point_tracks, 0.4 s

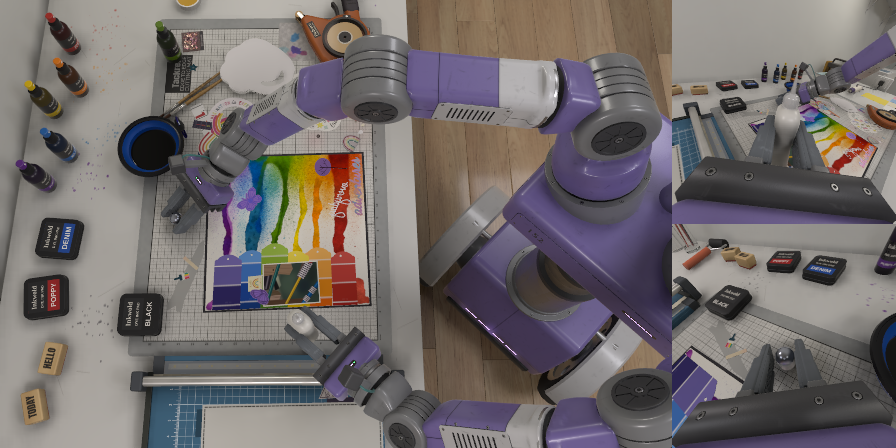R -297 -9 1090, -65 65 41, -61 -76 24, 30. L -54 154 909, -74 -56 37, 66 -72 22, 27. Camera 1826, 0 -29 -96
0: (211.2, 174.3, 1.041)
1: (182.3, 228.7, 1.083)
2: (167.7, 208.2, 1.096)
10: (358.7, 373.5, 0.865)
11: (310.2, 311.2, 0.914)
12: (290.1, 334.0, 0.904)

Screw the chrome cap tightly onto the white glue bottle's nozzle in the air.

0: (211.2, 173.8, 1.041)
1: (180.6, 225.7, 1.085)
2: (169.4, 210.1, 1.095)
10: (358.8, 373.4, 0.865)
11: (304.7, 317.4, 0.911)
12: (295.9, 327.5, 0.907)
